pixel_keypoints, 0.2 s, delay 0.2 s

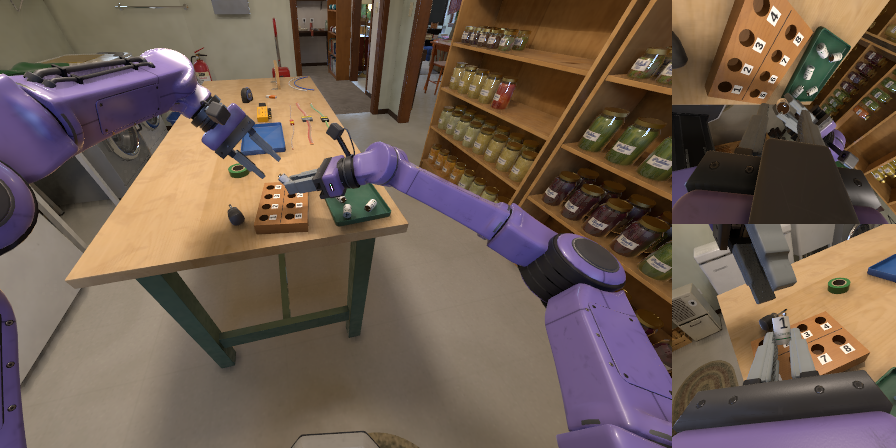R -97 -92 557, -92 12 38, 22 -65 73, 19. L -152 -132 532, 62 53 58, 68 -73 -5, 40. Camera 411, 0 -74 -68

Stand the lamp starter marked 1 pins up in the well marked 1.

R505424500456443513459436488 L395363534
